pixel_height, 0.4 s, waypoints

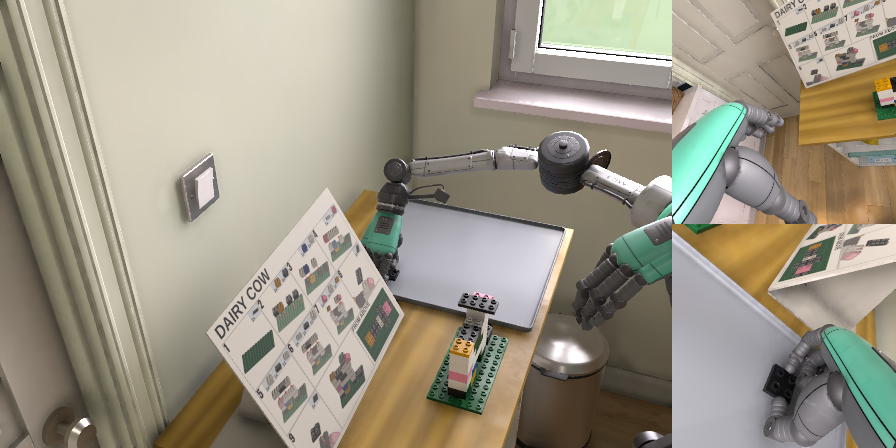R 67 909 1192, -2 100 0, -38 -1 -93, 17, tips 17 23 107, 18 66 108, 7 44 74, -10 40 66, -22 39 60. L 329 563 663, 0 100 0, 100 0 2, 96, tips 15 12 123, 21 -106 124, 4 -106 125, -13 -107 122, -28 -104 102. Base. Camera 909, -2 54 84, 100 5 0

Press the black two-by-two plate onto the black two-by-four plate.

R387273008500500500484t500504498i501496498m500500497r500500496l501501496 L629305346 B500500500
